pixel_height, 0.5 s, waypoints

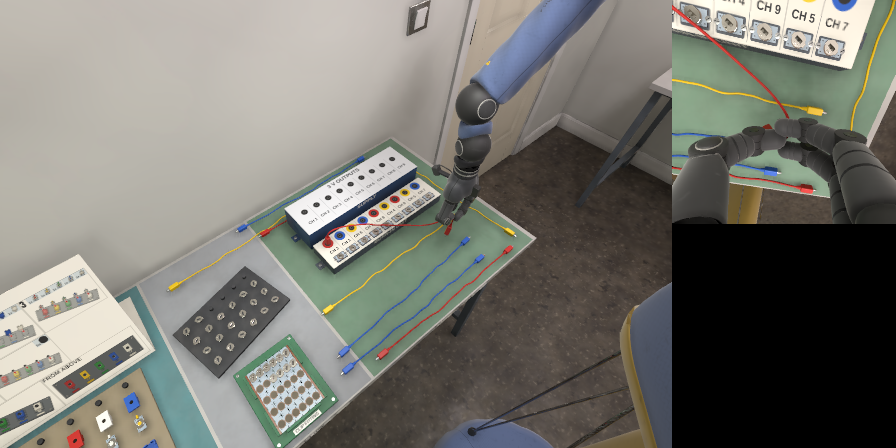R 296 845 676, 1 100 0, 69 -1 72, 0, tips 0 -9 158, 15 -2 158, -15 3 160. Base. Camera 921, -3 79 62, 100 4 0

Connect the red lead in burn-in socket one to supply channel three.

R438236057499434500500t500518487i500488491m500483488 B500500500
